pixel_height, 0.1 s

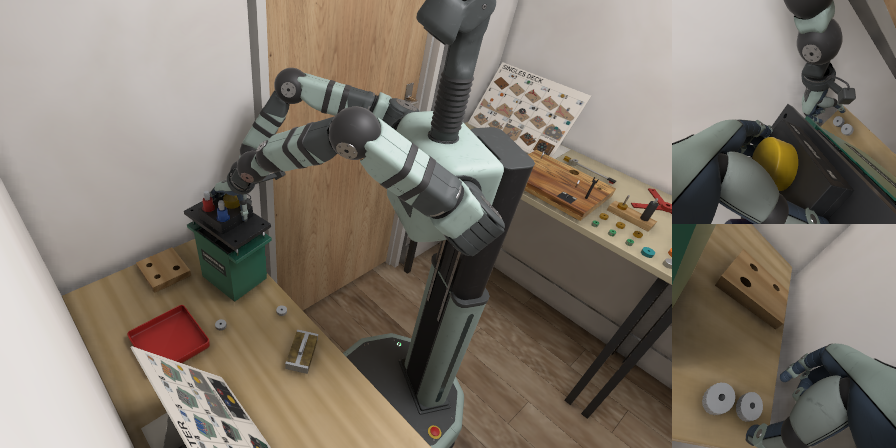R -320 923 1058, 0 100 0, -96 0 -29, 36, tips 12 6 104, 12 72 106, 5 37 62, -8 34 55. L -223 726 897, -4 100 -4, 75 1 -66, 81, tips 12 7 104, 18 -94 100, 4 -92 105, -10 -92 101. Base. Camera 974, 4 65 76, 100 -6 0

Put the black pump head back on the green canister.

R215224052500500500501t500500500i500500500m500500500r500500500 L232209247500500501491t495474501i502517505m499520501r501515504 B500500500
